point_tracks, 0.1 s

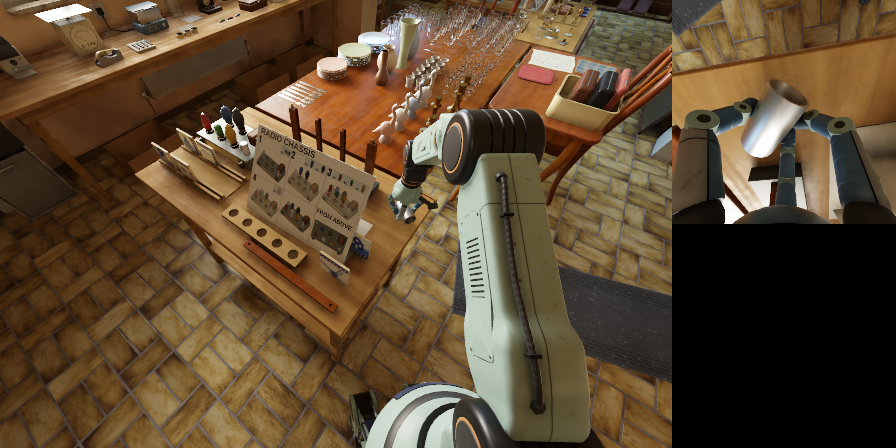R 220 -36 920, 0 59 81, -97 19 -14, 30, tips 0 -40 147, 9 11 142, -9 11 142. Base. Camera 769, 0 -59 -81
0: (407.6, 187.8, 0.823)
1: (406.7, 210.9, 0.924)
2: (393.1, 213.6, 0.917)
3: (0.000, -0.040, 0.147)
4: (0.009, 0.011, 0.142)
5: (-0.009, 0.011, 0.142)
base: (0.000, 0.000, 0.000)

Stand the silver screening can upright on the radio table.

0: (407.3, 185.2, 0.822)
1: (404.8, 210.2, 0.919)
2: (394.5, 209.7, 0.920)
3: (0.000, -0.018, 0.141)
4: (0.012, -0.004, 0.140)
5: (-0.012, -0.004, 0.140)
